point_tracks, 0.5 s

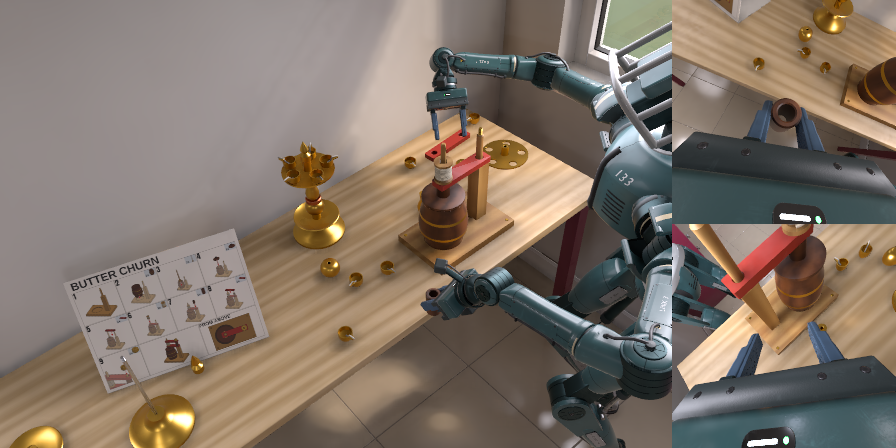R 321 -252 1823, 12 99 -1, -99 12 5, 65. L 213 167 1435, -44 22 87, 66 -58 48, 32. Base. Camera 2141, -11 -71 -70
0: (444.5, 90.6, 1.824)
1: (464.8, 131.1, 1.821)
2: (434.5, 134.9, 1.825)
10: (465.1, 291.4, 1.331)
11: (438.4, 291.1, 1.448)
12: (424.5, 306.1, 1.423)
base: (0.000, 0.000, 0.000)

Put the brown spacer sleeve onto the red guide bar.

0: (444.6, 90.7, 1.824)
1: (464.9, 131.3, 1.821)
2: (434.6, 135.0, 1.825)
10: (476.9, 239.3, 1.369)
11: (457.3, 240.9, 1.488)
12: (449.7, 244.5, 1.483)
